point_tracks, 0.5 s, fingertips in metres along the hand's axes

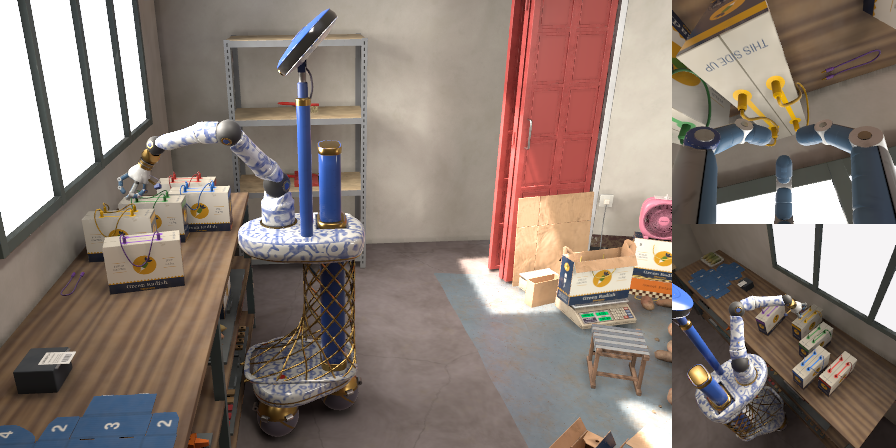R -844 -110 2431, -55 79 28, -59 -13 -80, 30, tips 0 -23 133, 20 11 133, -20 12 132. Base. Camera 1039, -1 -93 -36
0: (140.0, 171.6, 2.398)
1: (131.8, 196.8, 2.451)
2: (121.1, 194.8, 2.411)
3 thumb: (0.000, -0.023, 0.133)
4 index: (0.020, 0.011, 0.133)
5 middle: (-0.020, 0.012, 0.132)
base: (0.000, 0.000, 0.000)

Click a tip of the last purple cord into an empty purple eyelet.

0: (140.3, 169.7, 2.402)
1: (131.4, 195.7, 2.448)
2: (120.7, 192.8, 2.409)
3 thumb: (0.000, -0.024, 0.133)
5 middle: (-0.021, 0.012, 0.133)
